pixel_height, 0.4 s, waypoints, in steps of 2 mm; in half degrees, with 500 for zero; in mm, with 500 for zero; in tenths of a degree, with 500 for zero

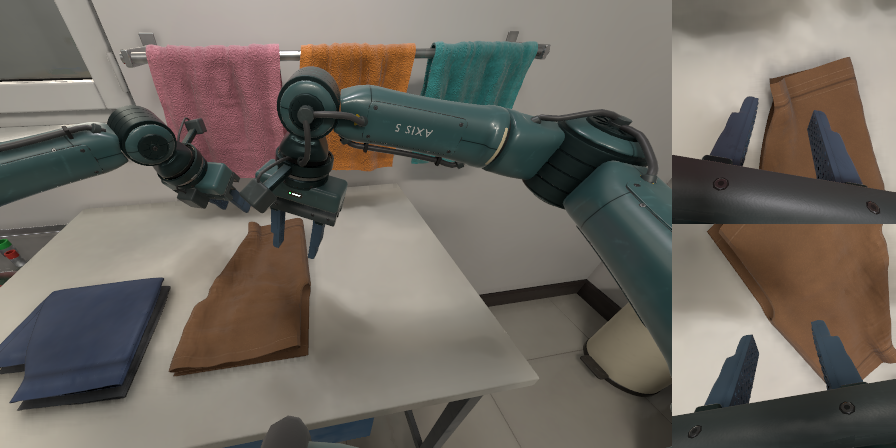R -62 272 311, -17 98 4, -95 -17 26, 47. L -208 291 453, 22 84 50, 95 -7 -30, 44. Base. Camera 1188, 0 60 80, 100 0 0

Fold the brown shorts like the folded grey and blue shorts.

R295243458500500500500 L232203448500500500500 B502508500
